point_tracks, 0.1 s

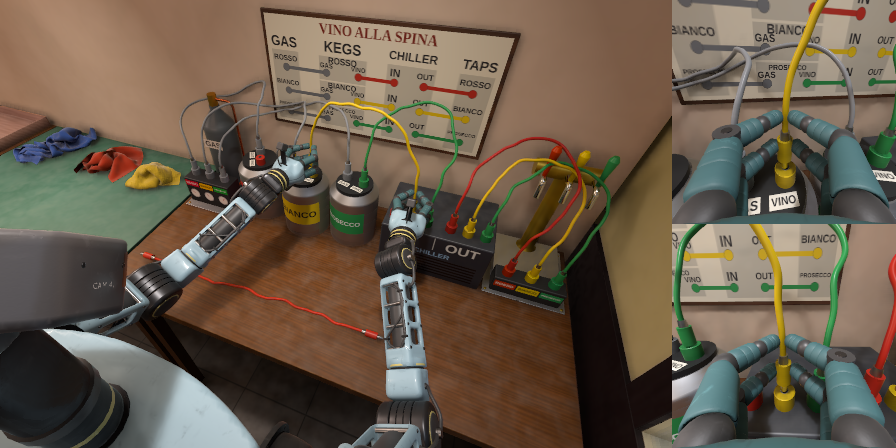R 200 -61 873, 34 -64 69, 94 23 -24, 3, tips 18 -11 130, 19 8 130, -19 12 131, -19 -14 131. L -73 -196 953, 51 -59 62, 86 35 -37, 3, tips 19 11 130, 19 -8 130, -19 -12 131, -19 14 131. Base. Camera 806, -1 -71 -70
0: (404.1, 230.3, 0.790)
1: (409.0, 198.2, 0.875)
2: (418.1, 200.2, 0.870)
3: (0.018, -0.011, 0.130)
4: (0.019, 0.008, 0.130)
5: (-0.019, 0.012, 0.131)
6: (-0.019, -0.014, 0.131)
10: (282.8, 174.1, 0.878)
11: (312.3, 153.5, 0.949)
12: (305.4, 151.2, 0.958)
13: (0.019, 0.011, 0.130)
14: (0.019, -0.008, 0.130)
15: (-0.019, -0.012, 0.131)
16: (-0.019, 0.014, 0.131)
base: (0.000, 0.000, 0.000)

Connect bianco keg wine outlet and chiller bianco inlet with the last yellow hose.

0: (403.4, 234.7, 0.802)
1: (408.9, 202.8, 0.886)
2: (416.6, 204.5, 0.882)
3: (0.018, 0.010, 0.118)
4: (0.019, -0.024, 0.108)
5: (-0.019, -0.024, 0.107)
6: (-0.019, 0.023, 0.107)
10: (284.2, 179.1, 0.891)
11: (312.8, 158.3, 0.962)
12: (306.9, 156.3, 0.969)
13: (0.019, -0.011, 0.118)
14: (0.019, 0.024, 0.108)
15: (-0.019, 0.024, 0.107)
16: (-0.019, -0.022, 0.108)
